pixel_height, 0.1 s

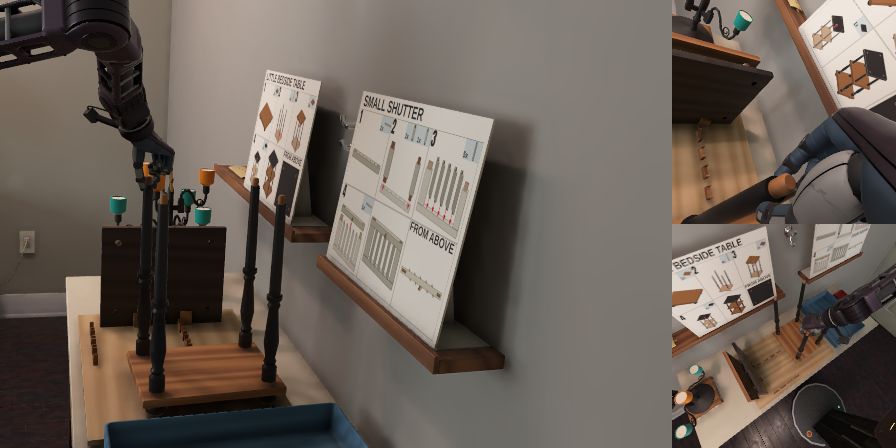R -343 289 1436, -1 100 0, 46 0 89, 9, tips 13 25 104, 13 55 105, 5 37 63, -8 34 56, -18 32 50. Base. Camera 707, 2 23 97, 100 -9 0

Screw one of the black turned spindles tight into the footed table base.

R147183417500500500497t500503500m500500500r500500500l500501499
